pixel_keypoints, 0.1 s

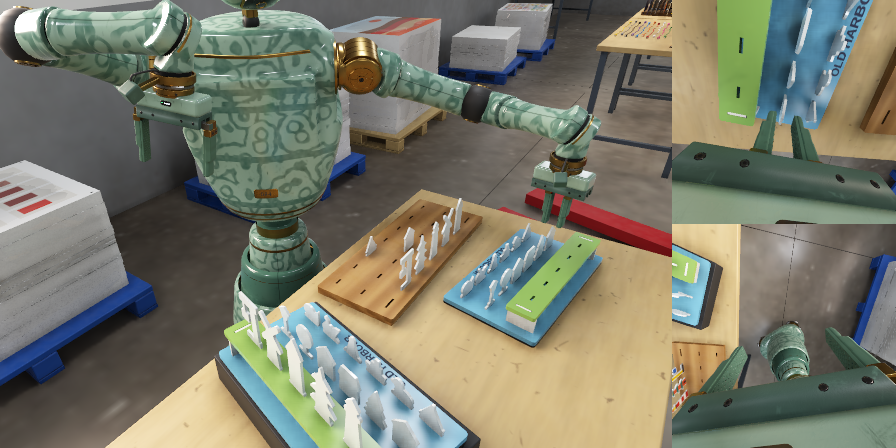R -277 -109 807, -13 86 49, -96 -23 15, 110. L 483 -10 1034, 3 86 51, -72 -33 61, 22. Base. Camera 627, -3 -86 -52

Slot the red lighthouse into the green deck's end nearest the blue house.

R338302500 L717397479696469481715478481
